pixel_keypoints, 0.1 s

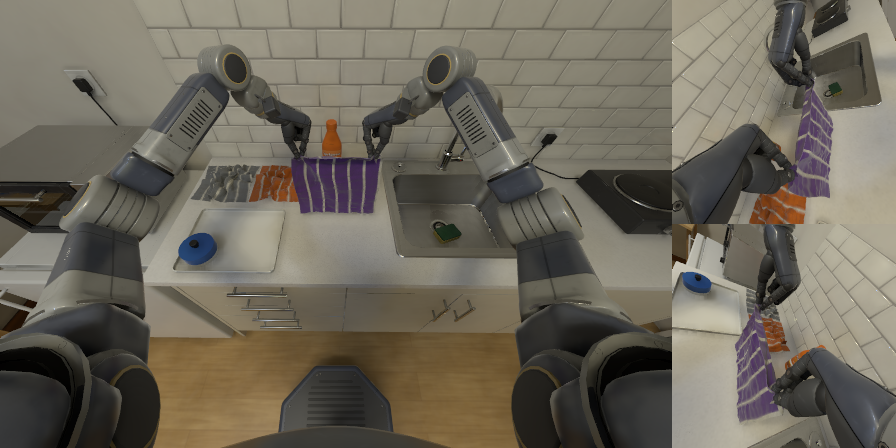R 100 -188 591, 0 62 79, -78 -49 39, 0, tips 14 40 125, 25 49 125, 5 50 125, -10 43 56, -22 42 51. L -96 -189 591, 0 62 78, -79 49 -38, 0, tips 15 -40 125, 16 -53 126, 6 -45 63, -10 -43 56, -22 -42 51. Base. Head 0 52. Camera 1540, 0 -62 -79

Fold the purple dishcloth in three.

R544323500t505532485i494485493m499487492r500500500l501499501 L456322500t503469485i507531484m500500501r500500500l501501500 B500500500
